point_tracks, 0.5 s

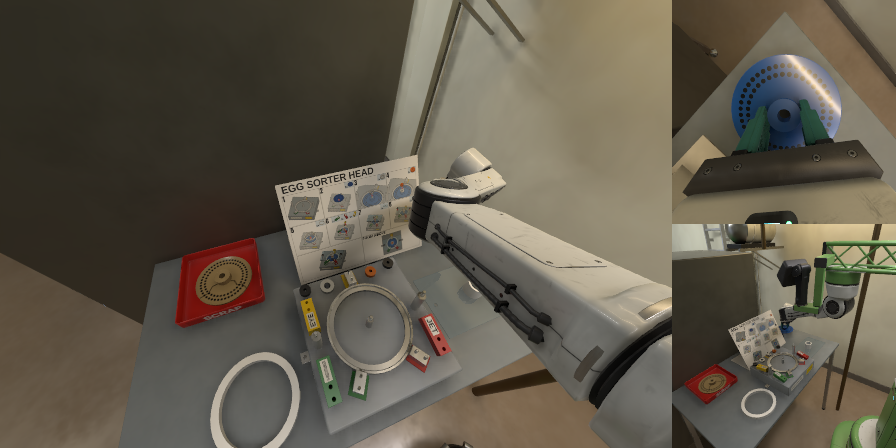R 391 -81 831, 9 36 93, 97 18 -16, 43. Base. Camera 1444, 0 -66 -75
0: (453.6, 184.2, 0.719)
1: (431.6, 199.8, 0.836)
2: (449.4, 202.5, 0.826)
base: (0.000, 0.000, 0.000)

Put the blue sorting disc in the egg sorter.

0: (459.7, 171.8, 0.684)
1: (437.3, 190.1, 0.799)
2: (453.0, 192.4, 0.791)
